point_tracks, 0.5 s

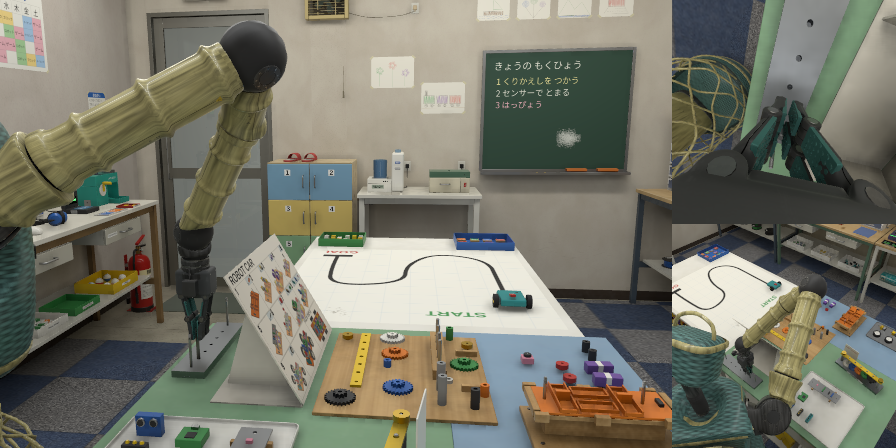R -318 245 1350, 1 98 18, 99 1 -13, 7. Base. Camera 1309, -1 -98 -18
0: (195.3, 278.5, 1.328)
1: (192.5, 328.2, 1.352)
2: (203.5, 328.6, 1.348)
base: (0.000, 0.000, 0.000)

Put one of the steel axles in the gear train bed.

0: (195.5, 282.1, 1.330)
1: (194.1, 331.7, 1.353)
2: (202.4, 332.1, 1.351)
